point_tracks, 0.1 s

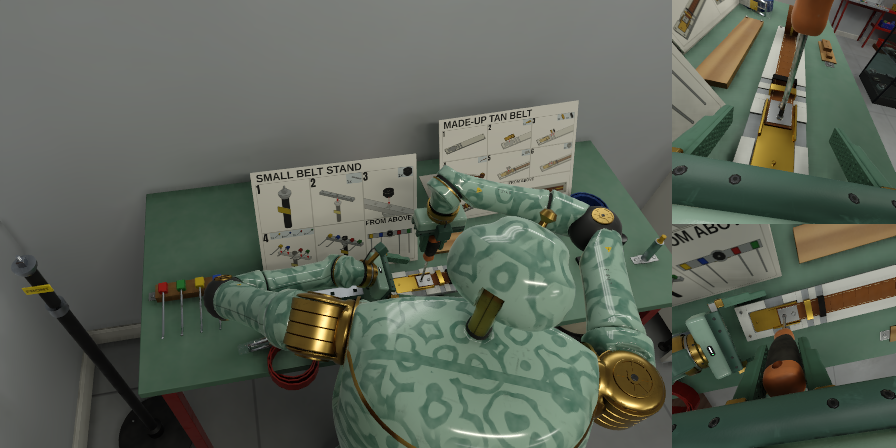R 229 50 1252, -3 61 79, 99 -11 12, 33. L 193 144 1351, 88 15 45, 18 78 -60, 110. Base. Camera 1188, 3 -62 -79
0: (440.0, 212.6, 1.157)
1: (419.9, 245.2, 1.249)
2: (441.0, 242.7, 1.256)
10: (369.9, 273.7, 1.297)
11: (416.1, 300.1, 1.312)
12: (402.9, 258.0, 1.390)
base: (0.000, 0.000, 0.000)

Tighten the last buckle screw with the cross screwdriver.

0: (440.5, 213.5, 1.159)
1: (427.1, 243.8, 1.255)
2: (435.3, 246.2, 1.252)
10: (369.8, 273.7, 1.297)
11: (416.0, 300.1, 1.312)
12: (402.8, 257.9, 1.390)
